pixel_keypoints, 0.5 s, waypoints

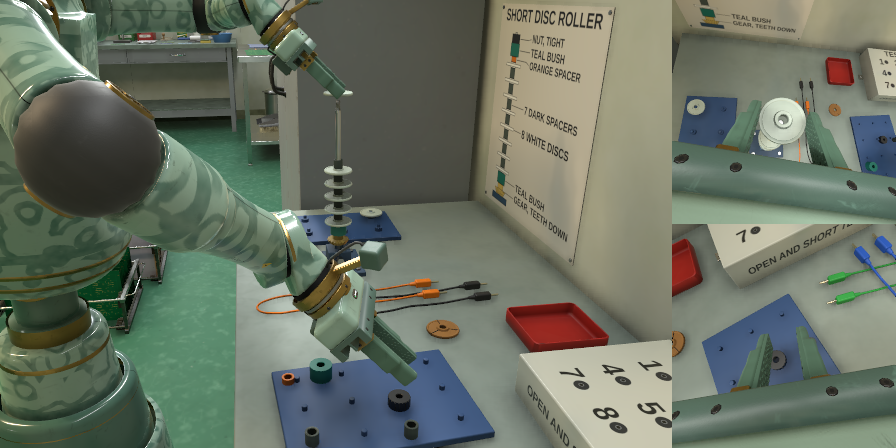R 82 168 694, 72 67 18, -11 36 -93, 28. L 2 -239 1019, 72 65 23, -3 37 -93, 50. Base. Camera 501, 0 -93 -37

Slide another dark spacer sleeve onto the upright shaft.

R500660475574740474574780472 L450223501499301503500294498 B500500500
